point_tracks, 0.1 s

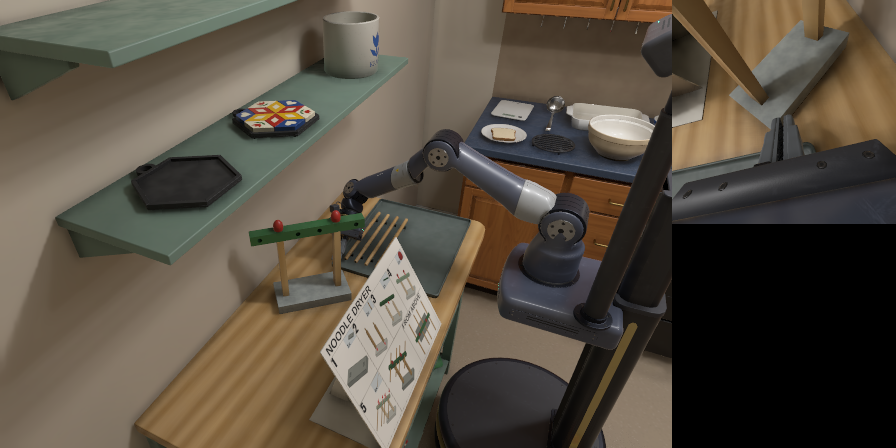R 2 106 1497, -29 94 -17, -91 -22 36, 4. Base. Camera 1865, -2 -81 -58
0: (346.5, 220.8, 1.517)
1: (339.0, 257.3, 1.493)
2: (332.2, 255.5, 1.501)
base: (0.000, 0.000, 0.000)

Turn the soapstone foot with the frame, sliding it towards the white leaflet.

0: (345.6, 223.9, 1.512)
1: (339.6, 261.3, 1.499)
2: (332.0, 259.2, 1.508)
